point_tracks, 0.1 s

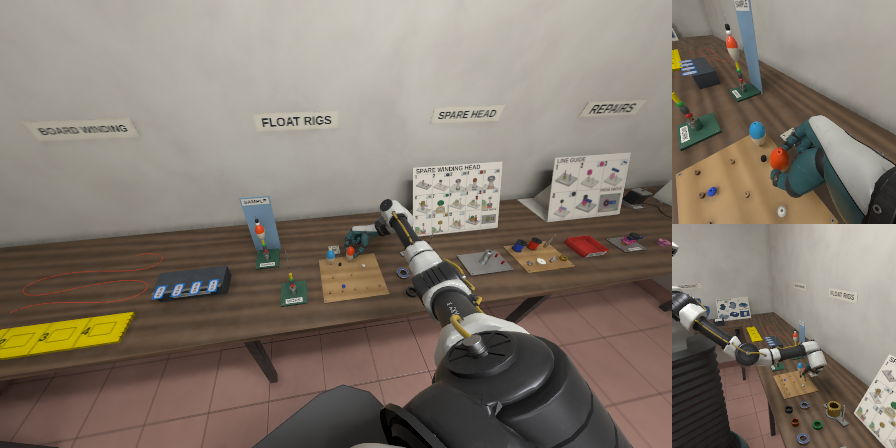R 57 103 853, -42 88 24, -69 -48 54, 16, tips 15 24 124, 15 66 125, 7 45 62, -10 42 56, -22 42 51. Base. Head -34 40. Camera 707, 1 -75 -66
0: (364.3, 222.6, 0.825)
1: (353.6, 252.8, 0.844)
2: (346.6, 247.6, 0.863)
3: (0.015, 0.024, 0.124)
4: (0.015, 0.066, 0.125)
5: (0.007, 0.045, 0.062)
6: (-0.010, 0.042, 0.056)
7: (-0.022, 0.042, 0.051)
base: (0.000, 0.000, 0.000)
head: (-0.593, 0.703)

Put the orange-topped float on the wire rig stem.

0: (364.9, 218.7, 0.812)
1: (352.5, 248.4, 0.835)
2: (348.4, 245.4, 0.846)
3: (0.016, 0.031, 0.122)
4: (0.016, 0.058, 0.123)
6: (-0.011, 0.043, 0.056)
7: (-0.021, 0.041, 0.051)
